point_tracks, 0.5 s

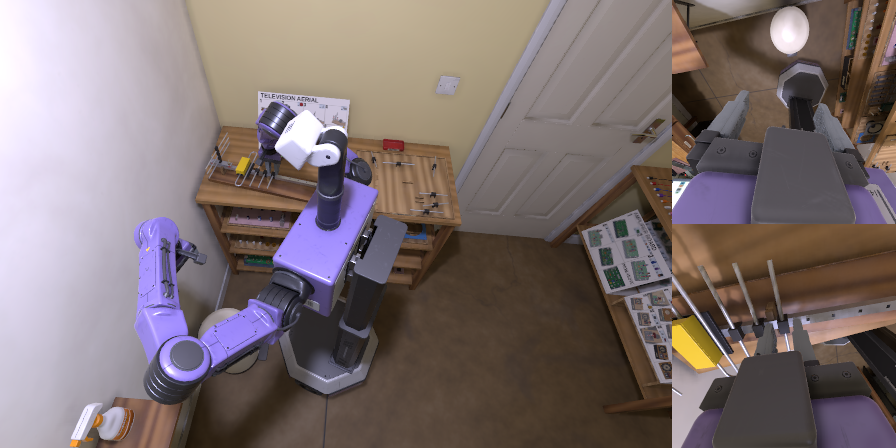R -277 -238 1501, -6 55 83, 97 21 -7, 26. L -433 141 972, -5 55 83, 41 -75 52, 94. Base. Camera 1233, 6 -55 -83
0: (269.6, 149.4, 1.401)
1: (267.3, 168.2, 1.502)
2: (277.3, 170.3, 1.499)
10: (169.2, 252.2, 0.872)
11: (196.4, 256.5, 1.002)
12: (170.8, 289.3, 0.942)
base: (0.000, 0.000, 0.000)

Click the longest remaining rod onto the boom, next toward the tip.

0: (281.6, 141.1, 1.408)
1: (278.6, 160.4, 1.509)
2: (288.6, 162.4, 1.506)
10: (169.4, 252.3, 0.872)
11: (196.5, 256.5, 1.002)
12: (170.9, 289.4, 0.942)
